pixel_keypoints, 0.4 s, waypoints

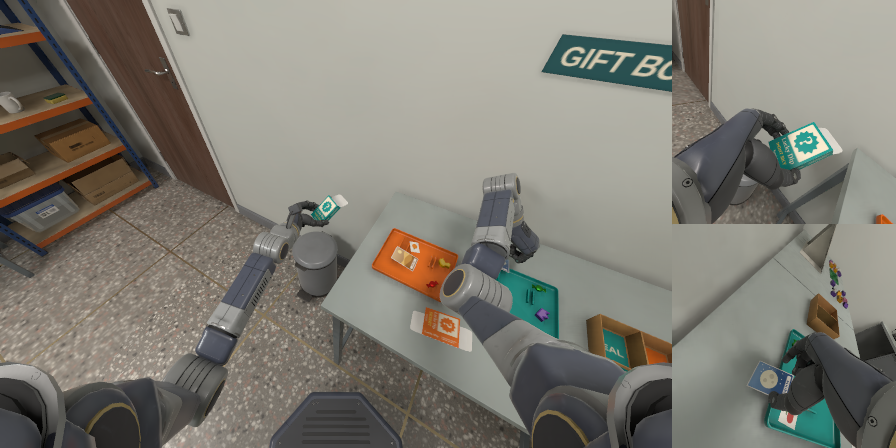R 507 89 714, -1 66 75, 82 44 -38, 33, tips 15 14 124, 15 80 125, 6 43 75, -10 40 66, -21 39 60. L -53 -29 782, 74 0 67, 50 67 -56, 53, tips 15 -12 125, 23 -80 126, 6 -80 125, -10 -43 56, -22 -41 51. Base. Head 0 49. Camera 649, 0 -66 -75

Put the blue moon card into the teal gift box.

R686517533655547528670558533t500500500m500500500r500500500l500500500 L451484500487494505479477495t499489498i500504499m501506499r500500500l501501501 B500500500 E501500
